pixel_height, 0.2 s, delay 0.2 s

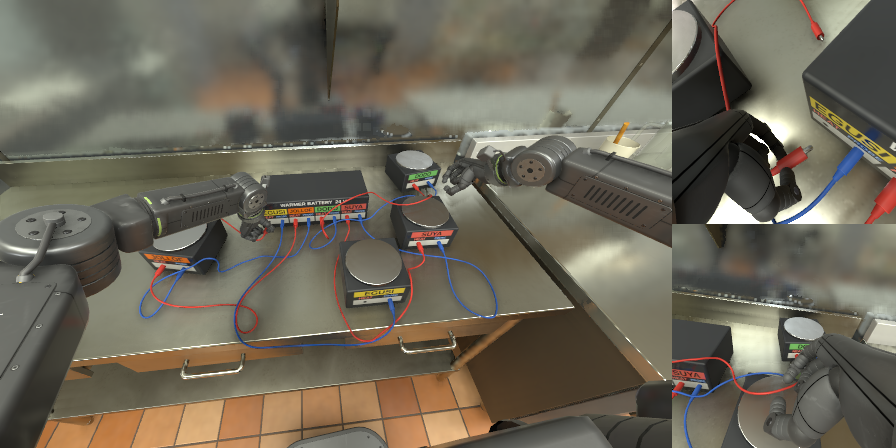R 262 354 479, -53 84 11, 17 -2 99, 9, tips 14 24 91, 15 55 92, 5 37 63, -8 34 55, -18 33 49. L -200 523 481, 47 87 14, 88 -45 -16, 2, tips 15 -29 89, 16 -49 91, 6 -38 53, -8 -36 47, -18 -35 43. Base. Head -10 45. Camera 564, 0 71 71, 100 0 0

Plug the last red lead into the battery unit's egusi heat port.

R442186210t500500499i500500500m500500500r500500500l500500499 L269238021499497499498t501493497i501508496m500500500r500500500l501500500 B500500500
